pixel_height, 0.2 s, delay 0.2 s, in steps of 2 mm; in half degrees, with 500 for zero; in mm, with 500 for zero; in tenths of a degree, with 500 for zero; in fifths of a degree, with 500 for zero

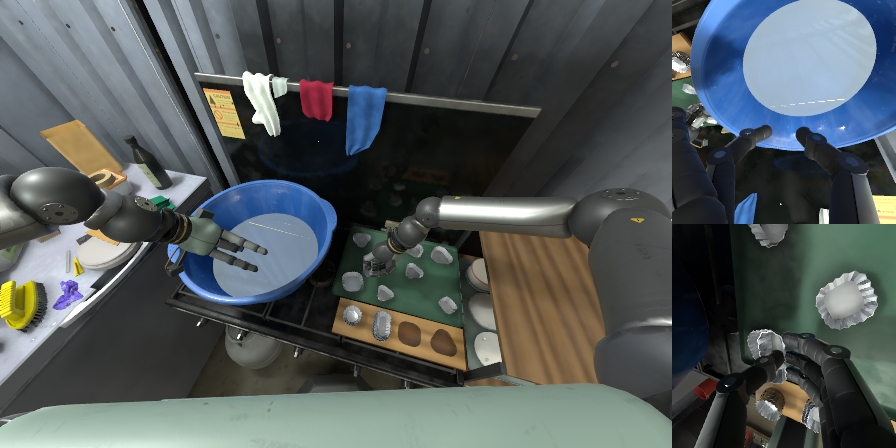R 125 694 380, -35 94 3, 93 35 -7, 0, tips 0 -8 145, 23 7 146, 0 7 146, -23 6 146. L -266 473 334, 27 87 42, -84 -1 54, 27, tips 0 23 145, 23 -102 129, 0 -21 146, -23 -103 129. Base. Head -2 50. Camera 1478, 0 77 64, 100 0 0

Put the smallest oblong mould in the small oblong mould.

R383295393499512504500t500511495i500494498m500494498r500495497 L232240503500500500501i500500500m500500500r500500500 B500500500
